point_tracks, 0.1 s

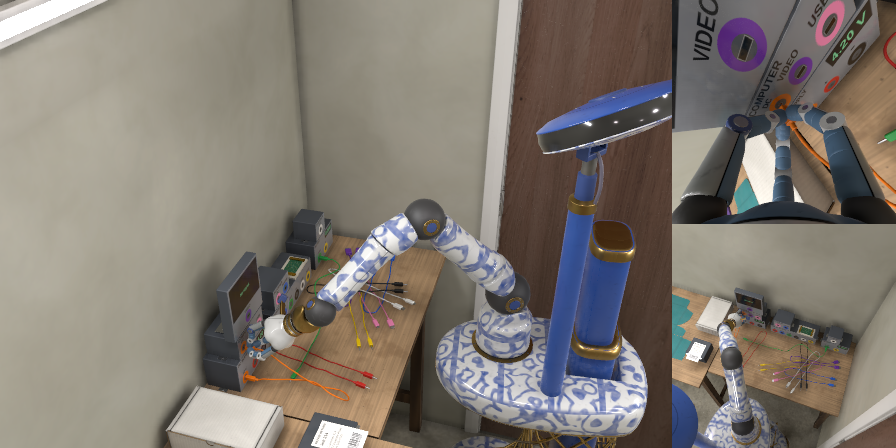R -215 312 1789, -71 42 56, 62 75 22, 2, tips 0 -4 144, 10 5 145, -10 4 145. Base. Camera 2189, -4 -84 -54
0: (282.5, 328.9, 1.722)
1: (248.5, 341.7, 1.787)
2: (254.0, 347.7, 1.792)
3: (0.000, -0.004, 0.144)
4: (0.010, 0.005, 0.145)
5: (-0.010, 0.004, 0.145)
base: (0.000, 0.000, 0.000)

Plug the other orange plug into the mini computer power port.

0: (281.2, 328.9, 1.724)
1: (246.6, 340.9, 1.789)
2: (253.3, 348.3, 1.795)
3: (0.000, -0.002, 0.143)
4: (-0.015, -0.001, 0.129)
5: (0.015, -0.002, 0.129)
